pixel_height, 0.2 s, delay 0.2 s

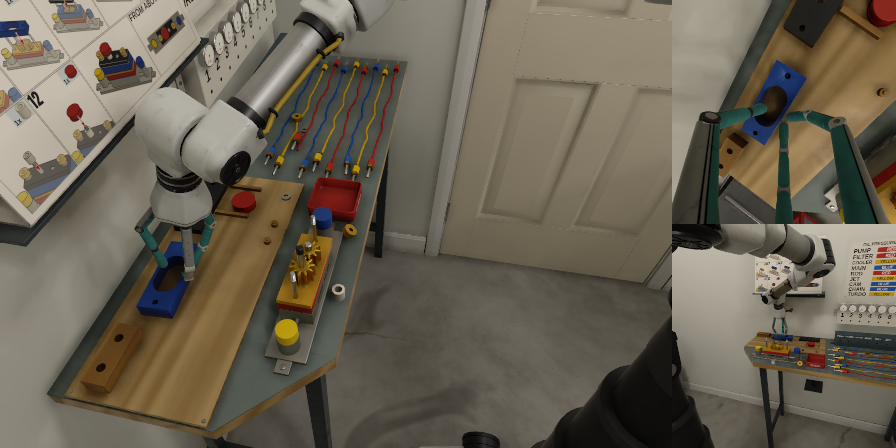R -270 614 500, -22 97 3, 96 23 -15, 26, tips 0 -37 202, 9 5 199, -9 5 200. Base. Camera 663, -2 72 69, 100 3 0

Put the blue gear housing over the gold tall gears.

R184266049500500500513t500469500i496498500m504498500 B500500500
